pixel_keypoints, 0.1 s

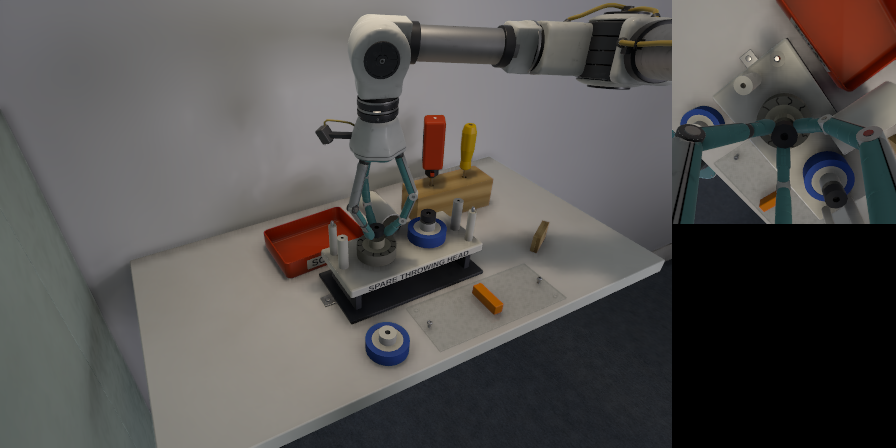R 70 8 772, 5 81 58, 66 -46 60, 21, tips 0 -17 199, 15 9 199, -15 8 199. Base. Camera 586, -4 -81 -58

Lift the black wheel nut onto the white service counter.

R540412499539511502540497498t500512496i483489493m519494494 B500500500
